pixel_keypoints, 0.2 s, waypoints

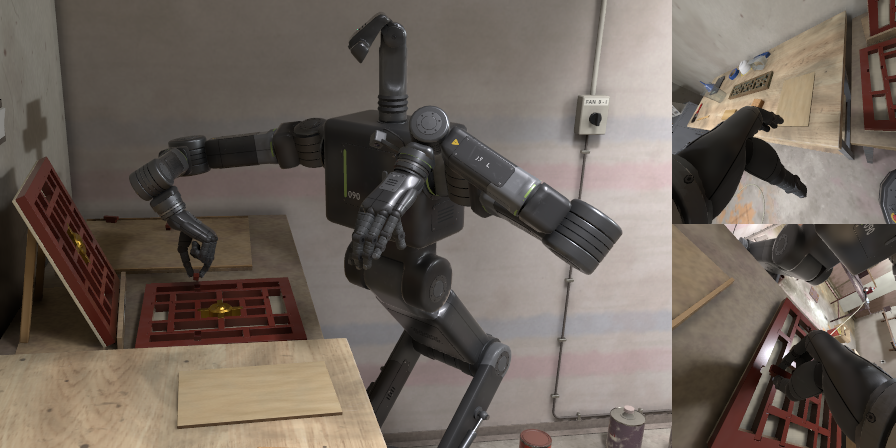R -303 104 1605, -8 99 13, 99 7 13, 1, tips 15 34 124, 16 56 125, 7 45 62, -10 42 56, -22 42 51. L 73 46 1251, -2 95 30, 70 -20 69, 96, tips 15 12 123, 21 -106 124, 4 -106 125, -13 -107 122, -28 -104 102. Base. Camera 1497, 2 -95 -30

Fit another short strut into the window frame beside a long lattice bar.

R364496500357577500364578500t502512496i502489496m500500500r500499501l500500500 L544436500 B500500500
